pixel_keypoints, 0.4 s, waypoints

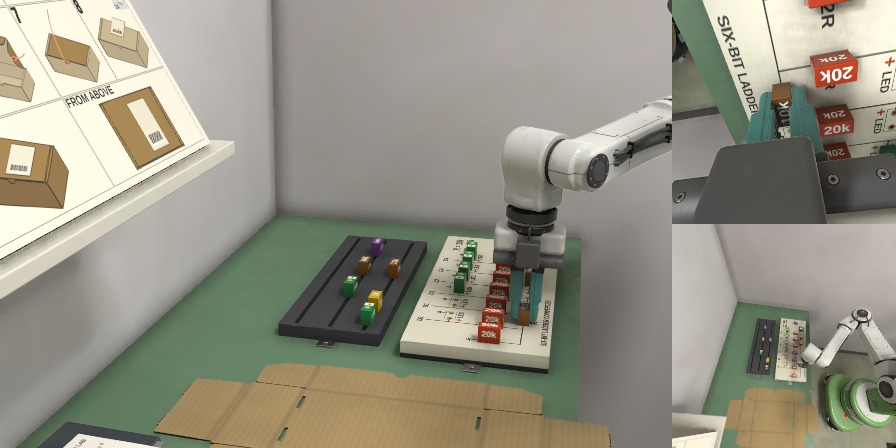R 270 121 1298, 0 95 31, -97 -8 24, 15. Base. Camera 530, 0 -95 -30

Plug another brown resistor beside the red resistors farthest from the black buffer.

R692506500703628499669623501 B500500500
